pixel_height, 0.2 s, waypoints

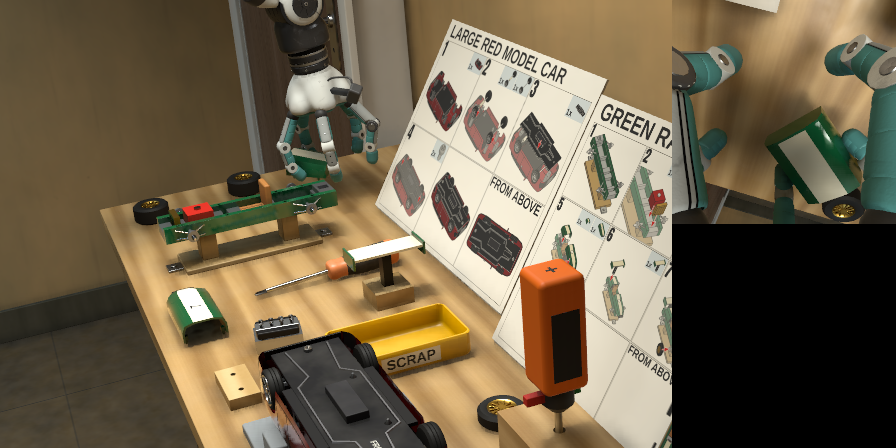R -63 562 1632, 13 99 0, -95 13 30, 101, tips 0 -58 147, 55 -18 147, 35 47 146, -34 47 147, -55 -18 147. Base. Camera 628, -4 38 92, 99 11 0

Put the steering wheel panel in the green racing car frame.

R333162064496468497496t500500500i500500500m497499500r503499500l500500500 B500500500
